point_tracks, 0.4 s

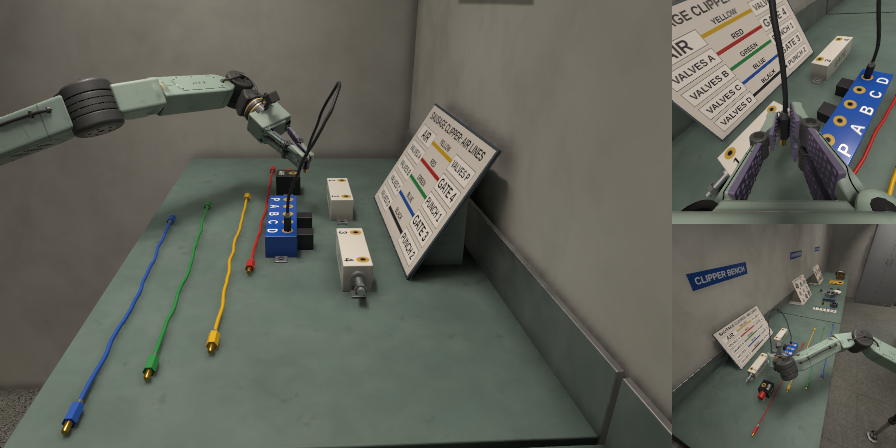R -74 -152 1212, 67 68 -31, -71 45 -54, 14. Base. Camera 452, 2 -93 -38
0: (268.0, 121.7, 1.250)
1: (307.5, 152.1, 1.222)
2: (296.1, 158.0, 1.203)
base: (0.000, 0.000, 0.000)

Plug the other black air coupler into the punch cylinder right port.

0: (285.0, 141.0, 1.250)
1: (329.9, 158.0, 1.207)
2: (324.7, 160.3, 1.192)
